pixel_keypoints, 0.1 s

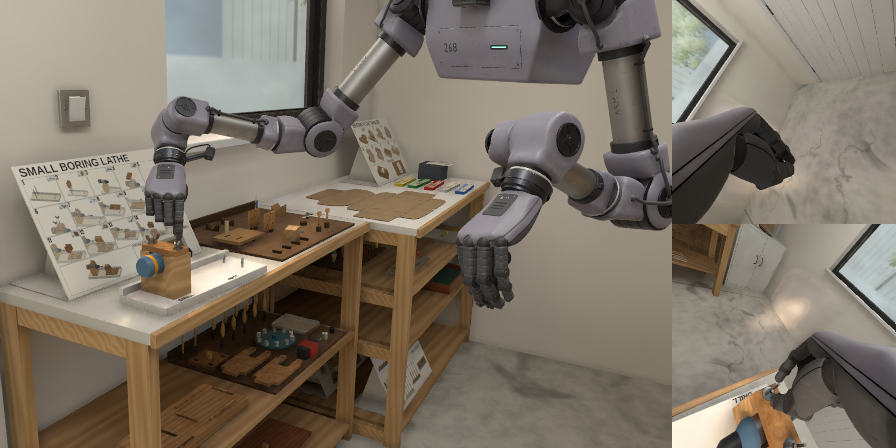R -324 15 1232, -4 97 23, 16 24 -96, 6, tips 15 31 125, 22 62 126, 5 44 74, -11 40 66, -27 38 59. L 197 94 794, 7 99 13, 87 -12 48, 0, tips 15 -41 124, 21 -51 125, 5 -50 125, -11 -51 122, -29 -52 109. Base. Camera 493, 4 -97 -25

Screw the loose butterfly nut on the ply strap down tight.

R338422498338508495342512502t500501500i500500500m500500500r500500500l500500500 L645470500t500497498i500503499m500501500r500500500l500500500 B500500500
